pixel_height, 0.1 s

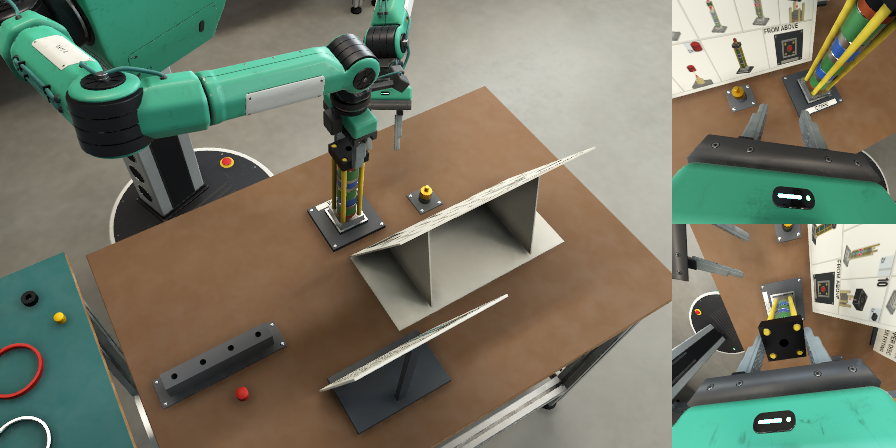R 26 849 738, 0 100 0, 49 0 -87, 56. L 104 963 853, -1 70 -72, -100 0 1, 48. Camera 1080, 0 83 56, 100 0 0

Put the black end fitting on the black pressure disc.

R348149230500500500516 L382144117
